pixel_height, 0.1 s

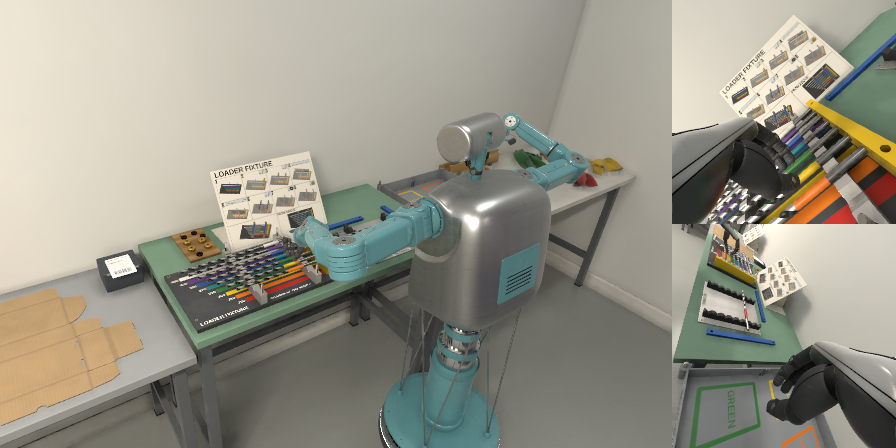R 609 743 1799, 0 100 0, -98 0 17, 19, tips 15 30 125, 24 63 125, 7 64 126. L -98 884 1304, -11 98 16, 58 19 -79, 14, tips 15 -32 124, 23 -62 126, 7 -62 126. Base. Camera 970, 3 50 86, 100 -5 0

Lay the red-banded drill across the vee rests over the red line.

R474165227500500500501t500499500i500500500 L303247087499500500501t500500500i500501500m500500500 B500500500
